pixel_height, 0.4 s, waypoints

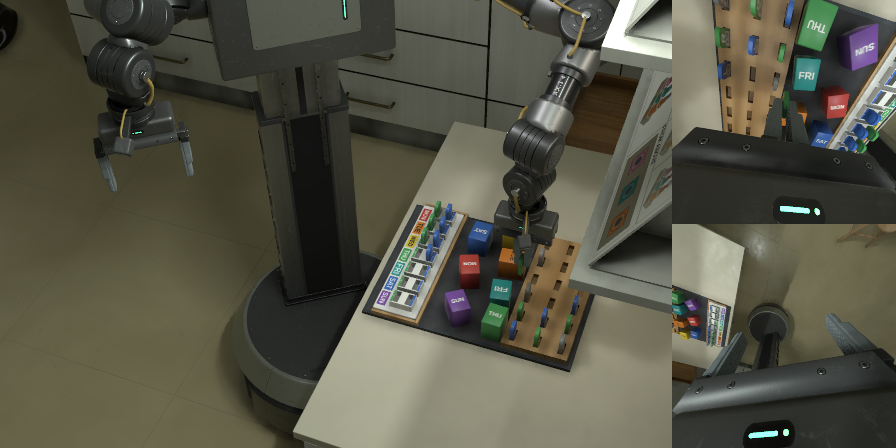R -368 1085 1187, 0 100 0, -98 0 -22, 110. L 254 1483 1331, 0 100 0, -92 0 40, 7. Base. Camera 1606, -5 71 70, 100 7 0

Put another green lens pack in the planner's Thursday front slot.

R149174521 L443232122501500500493 B500500500
